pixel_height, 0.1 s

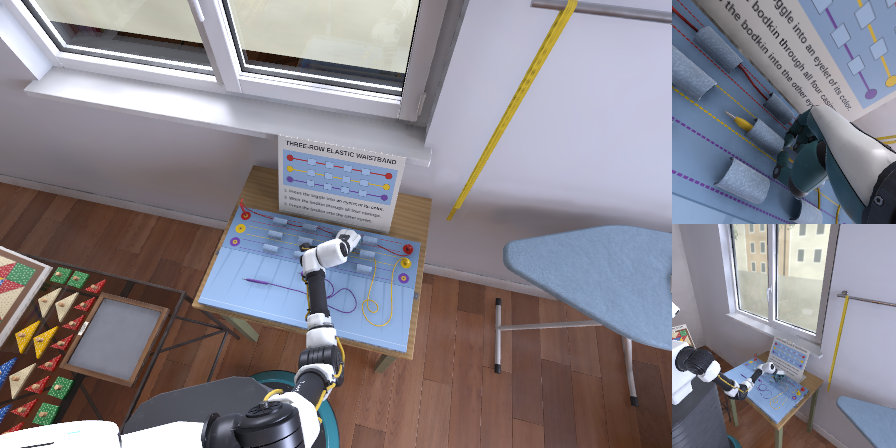R 32 1119 510, 19 98 -5, 23 0 97, 0, tips 17 35 106, 19 57 107, 6 43 73, -10 40 65, -21 39 59. Base. Camera 1118, -1 88 48, 100 1 0

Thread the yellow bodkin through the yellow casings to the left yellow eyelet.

R347250001500500500508t500495501i499508501m500500501r500500501l500500500
